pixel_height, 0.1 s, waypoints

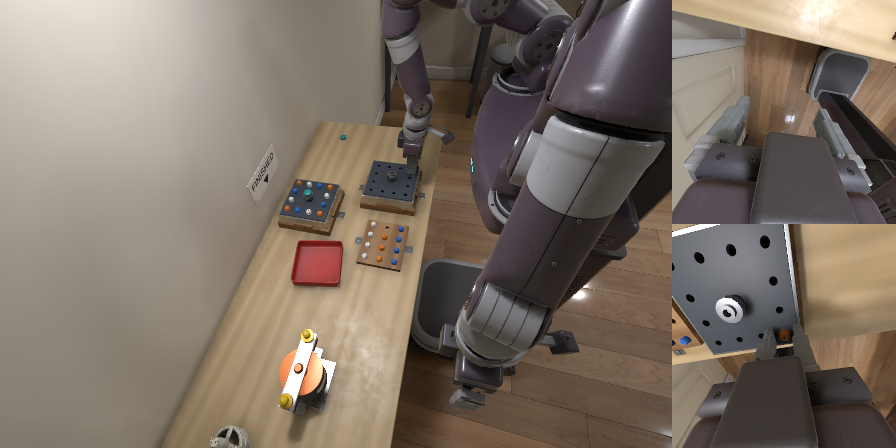R 142 727 727, -1 100 0, 29 0 96, 27. L 128 556 122, 0 100 -1, 28 1 96, 94. Base. Camera 800, -10 80 59, 99 12 0

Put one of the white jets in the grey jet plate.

R411162089499500499500 L463364245501500499500 B500500500
